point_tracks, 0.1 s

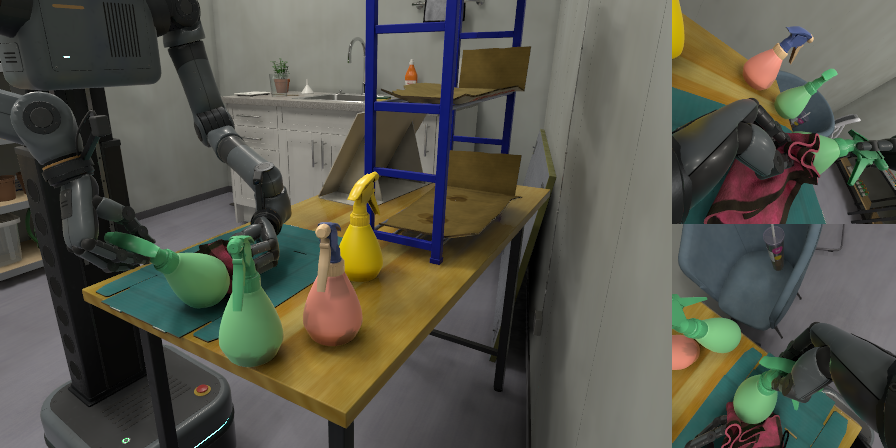R -296 42 713, 59 50 63, -21 86 -47, 11, tips 17 29 123, 24 57 126, 6 55 125, -13 48 119. L -192 65 855, -68 40 -62, -73 -41 55, 1, tips 13 -29 123, 23 -46 124, 6 -48 124, -12 -43 119. Base. Camera 413, -1 -94 -34
0: (63.0, 209.7, 0.637)
1: (143.3, 241.6, 0.721)
2: (134.9, 259.6, 0.706)
3: (0.017, 0.029, 0.123)
4: (0.024, 0.057, 0.126)
5: (0.006, 0.055, 0.125)
6: (-0.013, 0.048, 0.119)
10: (279.0, 232.0, 0.929)
11: (225.5, 256.3, 0.861)
12: (232.7, 261.6, 0.849)
13: (0.013, -0.029, 0.123)
14: (0.023, -0.046, 0.124)
15: (0.006, -0.048, 0.124)
16: (-0.012, -0.043, 0.119)
base: (0.000, 0.000, 0.000)

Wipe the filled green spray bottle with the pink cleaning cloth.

0: (65.3, 210.7, 0.640)
1: (143.5, 245.3, 0.721)
2: (138.2, 257.0, 0.712)
3: (0.021, 0.065, 0.107)
4: (0.022, 0.035, 0.116)
5: (0.006, 0.047, 0.121)
6: (-0.012, 0.042, 0.116)
10: (273.6, 230.5, 0.939)
11: (221.6, 254.0, 0.865)
12: (228.6, 258.9, 0.855)
13: (0.020, -0.064, 0.108)
14: (0.021, -0.027, 0.113)
15: (0.006, -0.037, 0.118)
base: (0.000, 0.000, -0.001)
